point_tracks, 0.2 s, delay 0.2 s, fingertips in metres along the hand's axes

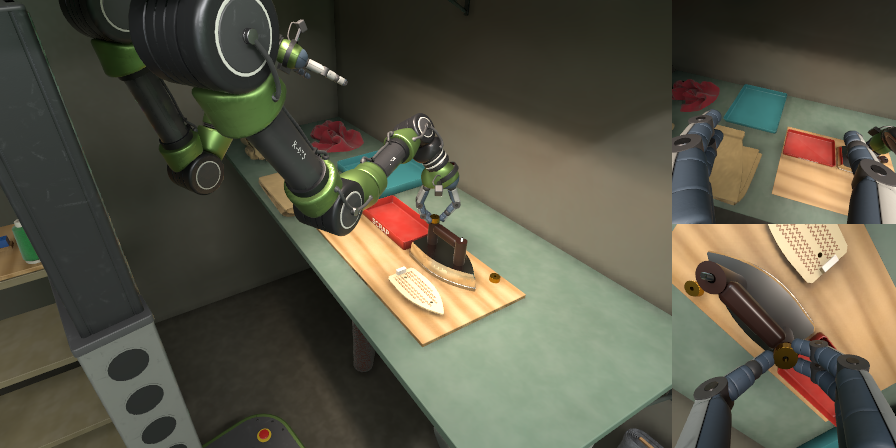R 258 -21 1114, 3 84 54, -99 -5 14, 17, tips 0 -18 145, 12 16 147, -12 16 146. L -32 -383 1111, 67 19 71, 61 41 -68, 126, tips 0 75 145, 12 -74 147, -12 -74 147. Base. Camera 1646, -4 -84 -55
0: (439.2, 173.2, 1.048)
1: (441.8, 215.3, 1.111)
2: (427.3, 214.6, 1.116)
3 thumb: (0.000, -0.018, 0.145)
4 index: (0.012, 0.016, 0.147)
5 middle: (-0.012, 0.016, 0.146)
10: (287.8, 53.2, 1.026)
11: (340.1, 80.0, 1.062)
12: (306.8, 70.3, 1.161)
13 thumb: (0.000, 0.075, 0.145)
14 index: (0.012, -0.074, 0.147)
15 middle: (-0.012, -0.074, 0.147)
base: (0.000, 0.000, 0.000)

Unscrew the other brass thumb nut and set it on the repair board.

0: (438.9, 172.6, 1.049)
1: (437.5, 212.8, 1.120)
2: (431.9, 215.9, 1.108)
3 thumb: (0.000, -0.016, 0.144)
4 index: (0.012, 0.014, 0.145)
5 middle: (-0.012, 0.014, 0.145)
10: (287.8, 53.3, 1.026)
11: (340.2, 80.0, 1.062)
12: (306.8, 70.3, 1.161)
